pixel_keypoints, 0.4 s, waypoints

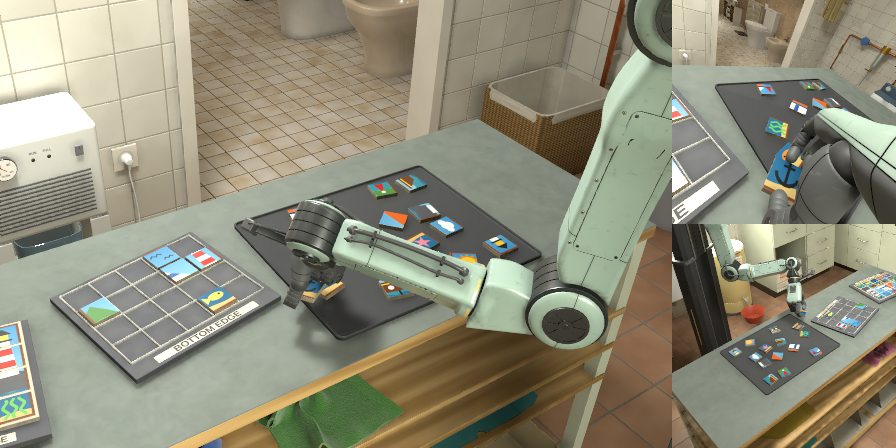R -52 108 1325, -25 74 63, 40 -51 76, 25, tips 23 26 129, 23 86 131, 8 53 77, -14 50 69. Base. Camera 891, 4 -82 -57

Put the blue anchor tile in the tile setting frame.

R456517498437609497439591490t500508498i501491496m500500499r500501499 B500500500
